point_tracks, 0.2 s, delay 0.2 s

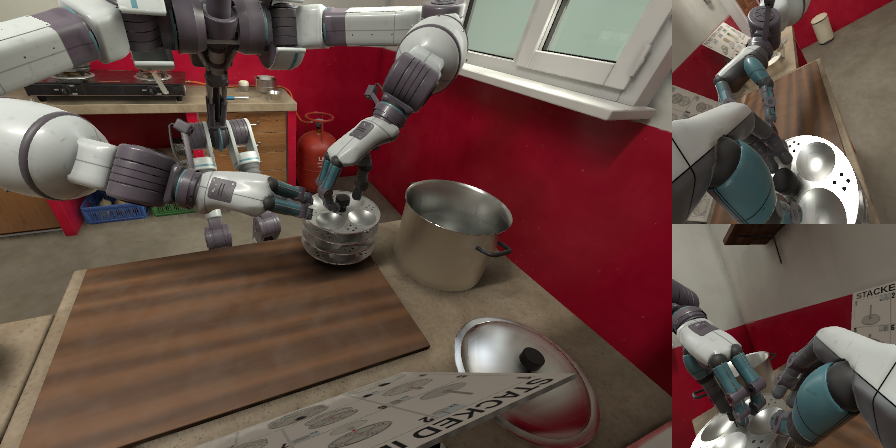R -73 -35 571, 62 19 76, 74 16 -65, 14, tips 21 41 153, 34 75 155, 9 75 155. L 18 -58 647, -8 81 58, 78 -31 54, 48, tips 21 -23 153, 34 -92 155, 9 -92 155. Base. Camera 480, 8 -81 -58
0: (241.0, 186.7, 0.480)
1: (290.2, 203.3, 0.582)
2: (302.2, 205.5, 0.560)
3: (0.021, 0.041, 0.153)
4: (0.034, 0.075, 0.155)
5: (0.009, 0.075, 0.155)
10: (349.6, 141.1, 0.578)
11: (355.5, 191.6, 0.666)
12: (330.8, 200.0, 0.629)
13: (0.021, -0.023, 0.153)
14: (0.034, -0.092, 0.155)
15: (0.009, -0.092, 0.155)
base: (0.000, 0.000, 0.000)

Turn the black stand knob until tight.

0: (241.0, 186.9, 0.480)
1: (290.1, 203.5, 0.582)
2: (302.1, 205.7, 0.560)
3: (0.021, 0.040, 0.153)
4: (0.034, 0.076, 0.155)
5: (0.009, 0.075, 0.154)
10: (349.7, 140.3, 0.578)
11: (349.3, 188.9, 0.673)
12: (336.7, 202.4, 0.620)
